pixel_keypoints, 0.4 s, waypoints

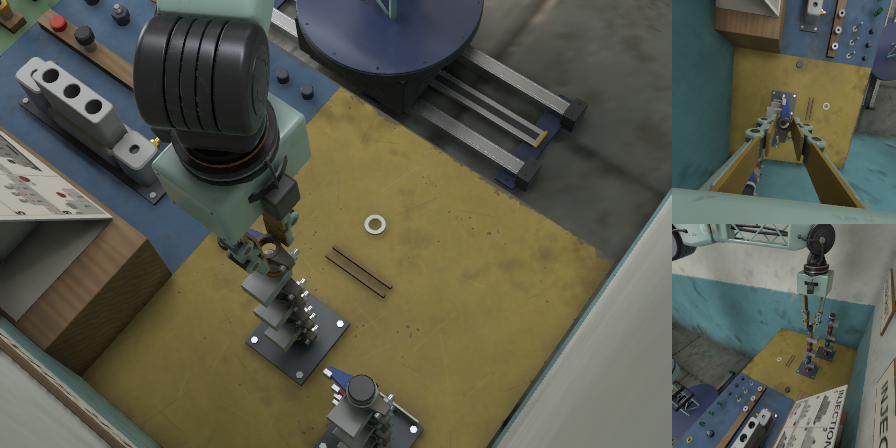R -79 21 937, 6 39 92, 61 -74 28, 30. Camera 1223, -6 -40 -91

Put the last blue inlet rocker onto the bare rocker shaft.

R417480533421564530445524528
